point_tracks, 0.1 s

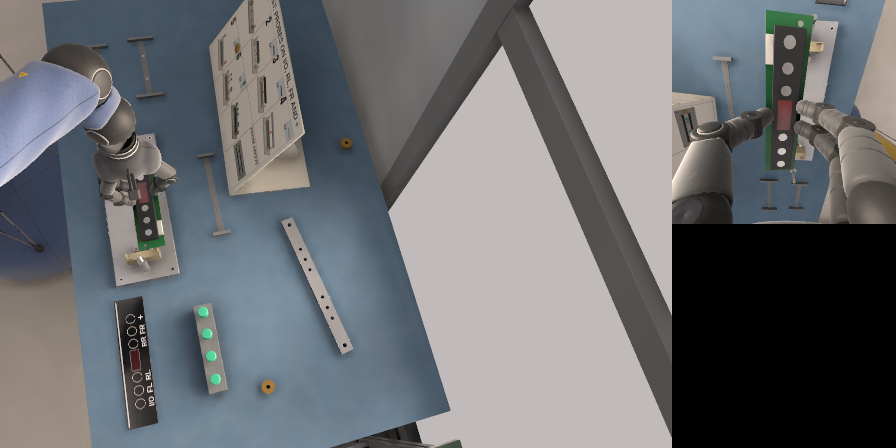R -387 -67 1043, -15 35 92, -96 18 -22, 28, tips 0 -26 176, 15 25 178, -15 25 178. Base. Camera 2002, 16 -34 -93
0: (128.1, 161.6, 0.932)
1: (153.6, 187.2, 1.048)
2: (128.3, 191.2, 1.037)
3: (0.000, -0.026, 0.176)
4: (0.015, 0.025, 0.178)
5: (-0.015, 0.025, 0.178)
base: (0.000, 0.000, 0.000)

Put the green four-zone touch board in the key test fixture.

0: (115.9, 154.1, 0.945)
1: (137.9, 180.5, 1.060)
2: (120.5, 183.2, 1.052)
3: (0.000, -0.013, 0.171)
4: (0.015, 0.015, 0.174)
5: (-0.015, 0.015, 0.174)
